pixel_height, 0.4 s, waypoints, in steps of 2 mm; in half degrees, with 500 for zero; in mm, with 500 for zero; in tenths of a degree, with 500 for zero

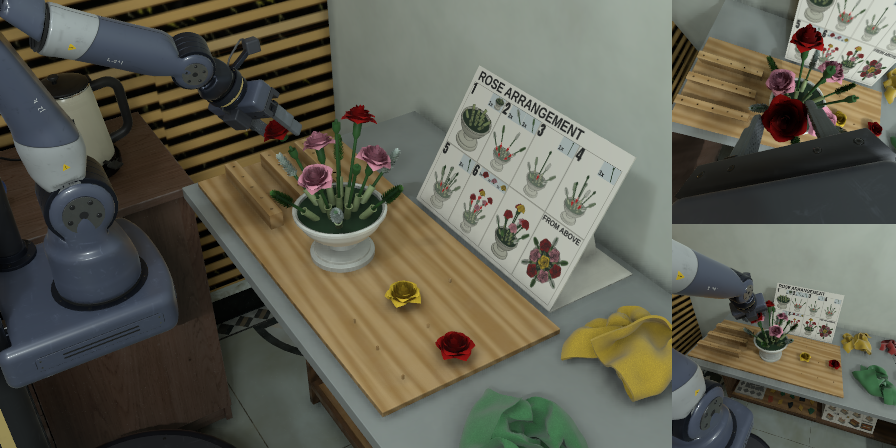R -144 734 1313, 53 77 35, 80 -31 -52, 62. Base. Camera 1841, -4 58 81, 100 6 0

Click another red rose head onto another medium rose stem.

R283132549500500500491 B500500500
